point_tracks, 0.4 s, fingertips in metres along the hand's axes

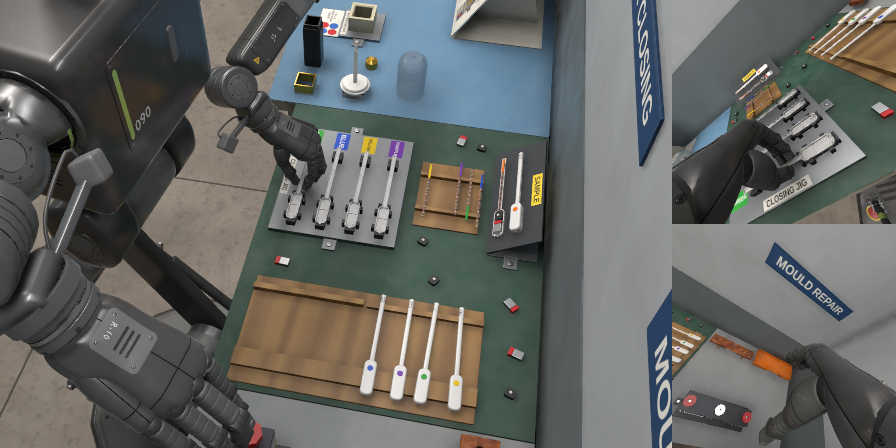R -132 148 650, 0 60 80, 93 28 -22, 96, tips 15 -12 123, 21 106 124, 4 106 125, -13 107 122, -28 104 102. L -63 -79 1407, 5 62 79, -98 -12 16, 5, tips 14 -37 125, 24 -57 126, 6 -57 126, -10 -42 58, -21 -41 53. Base. Camera 1102, 0 -60 -80
0: (148.4, 330.7, 0.554)
1: (115.4, 378.7, 0.663)
2: (240.0, 425.0, 0.638)
3 thumb: (0.015, -0.012, 0.123)
4 index: (0.021, 0.106, 0.124)
5 middle: (0.004, 0.106, 0.125)
6 ring: (-0.013, 0.107, 0.122)
7 little: (-0.028, 0.104, 0.102)
10: (294.0, 131.5, 1.313)
11: (293.4, 178.0, 1.409)
12: (307.0, 179.6, 1.405)
13 thumb: (0.014, -0.037, 0.125)
14 index: (0.024, -0.057, 0.126)
15 middle: (0.006, -0.057, 0.126)
16 ring: (-0.010, -0.042, 0.058)
17 little: (-0.021, -0.041, 0.053)
base: (0.000, 0.000, 0.000)

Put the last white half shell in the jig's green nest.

0: (148.2, 330.3, 0.554)
1: (115.3, 378.4, 0.663)
2: (239.8, 424.6, 0.638)
10: (293.5, 131.8, 1.313)
11: (291.0, 178.1, 1.410)
12: (308.5, 180.1, 1.405)
13 thumb: (0.014, -0.032, 0.125)
14 index: (0.024, -0.062, 0.126)
15 middle: (0.006, -0.062, 0.126)
